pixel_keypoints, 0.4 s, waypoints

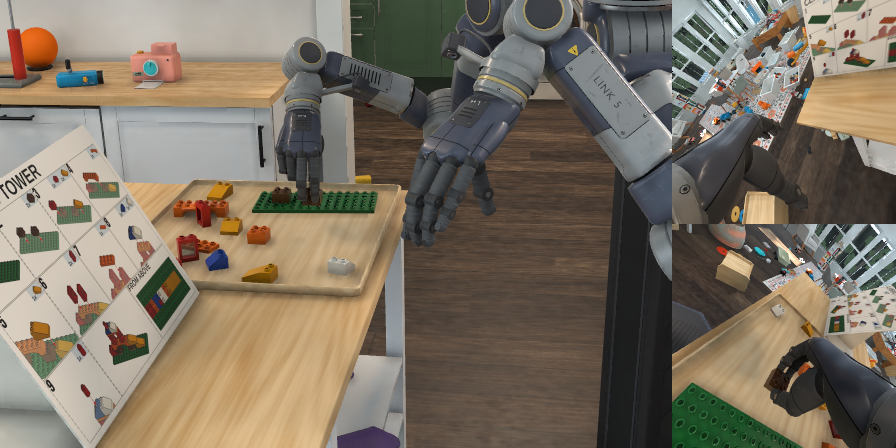R -43 -57 1704, 3 93 35, -6 36 -93, 25, tips 16 26 124, 23 66 125, 3 65 125, -10 40 59, -21 39 54. L 128 -7 1089, 3 94 35, 78 -24 57, 96, tips 15 12 123, 21 -106 124, 4 -106 125, -13 -107 122, -28 -104 102. Base. Camera 617, -4 -93 -36

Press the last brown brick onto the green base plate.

R484335552488426547486434556t503542480i498479493m502480491r500501499l500501499 L614333500649471500575508500 B500500500
